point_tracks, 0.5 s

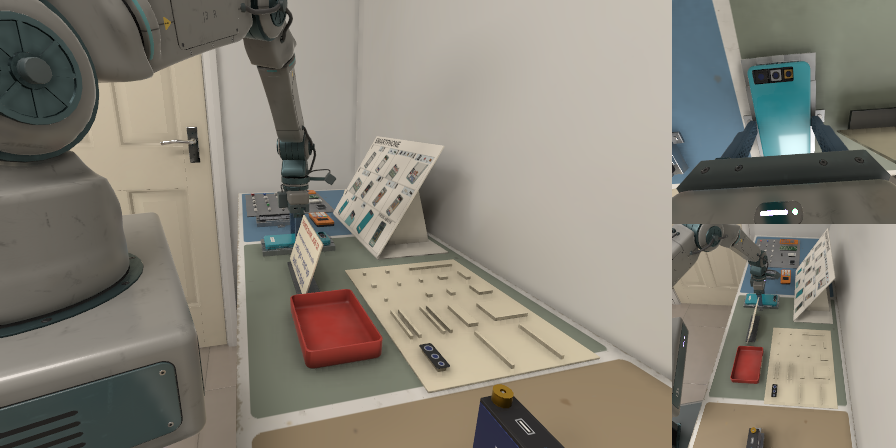R -100 28 907, -1 96 29, 26 28 -92, 78. Base. Camera 323, 1 -96 -29
0: (294.8, 188.0, 0.873)
1: (293.2, 228.3, 0.953)
2: (299.1, 240.2, 0.862)
base: (0.000, 0.000, 0.000)

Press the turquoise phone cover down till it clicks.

0: (294.8, 184.4, 0.870)
1: (293.1, 225.2, 0.950)
2: (298.9, 236.8, 0.859)
